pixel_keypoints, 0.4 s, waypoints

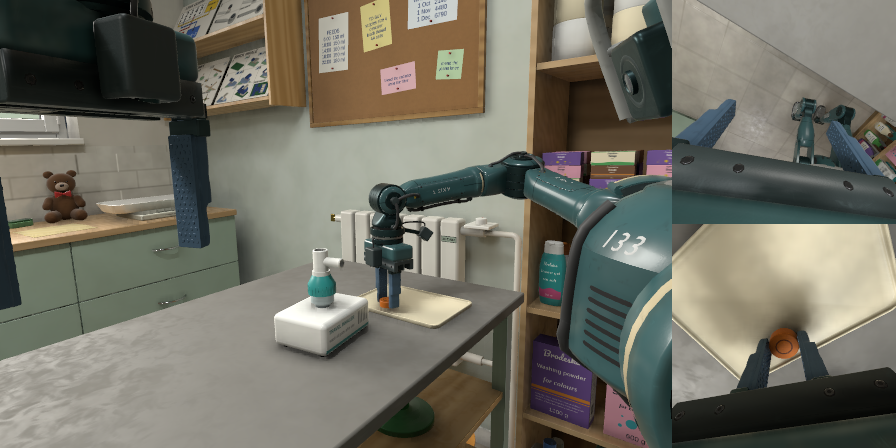R 108 156 892, 3 99 17, 47 13 -87, 33. L -123 14 239, 4 98 17, 42 -17 89, 110. Base. Camera 334, -4 -98 -17

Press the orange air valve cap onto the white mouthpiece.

R541478467539565452544567483 L254191500364503500150583500 B499500500
